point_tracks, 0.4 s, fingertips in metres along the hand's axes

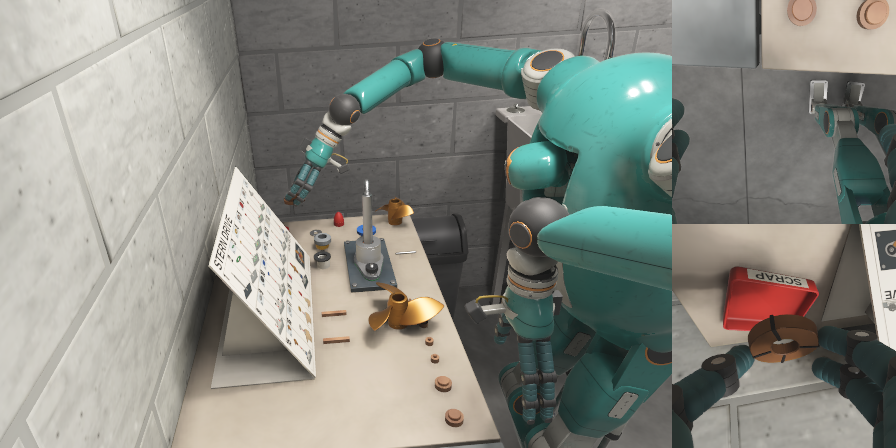R -102 -73 1248, -52 82 22, 12 33 -94, 40, tips 0 -29 146, 12 30 147, -12 27 146. L 259 209 735, 6 88 48, -5 -47 88, 126, tips 0 75 145, 12 -74 147, -12 -74 147. Base. Camera 1453, -5 -88 -47
0: (318.3, 150.8, 1.222)
1: (292.2, 189.8, 1.276)
2: (293.2, 196.5, 1.220)
3 thumb: (0.000, -0.029, 0.146)
4 index: (0.012, 0.030, 0.147)
5 middle: (-0.012, 0.027, 0.146)
10: (527.1, 302.0, 0.678)
11: (499.7, 335.5, 0.799)
12: (537.2, 410.3, 0.671)
13 thumb: (0.000, 0.075, 0.145)
14 index: (0.012, -0.074, 0.147)
15 middle: (-0.012, -0.074, 0.147)
base: (0.000, 0.000, 0.000)

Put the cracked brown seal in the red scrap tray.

0: (318.4, 155.3, 1.223)
1: (292.6, 193.6, 1.280)
2: (292.3, 200.2, 1.226)
3 thumb: (0.000, -0.026, 0.145)
4 index: (0.012, 0.026, 0.146)
10: (527.2, 302.0, 0.678)
11: (499.8, 335.5, 0.799)
12: (537.3, 410.3, 0.671)
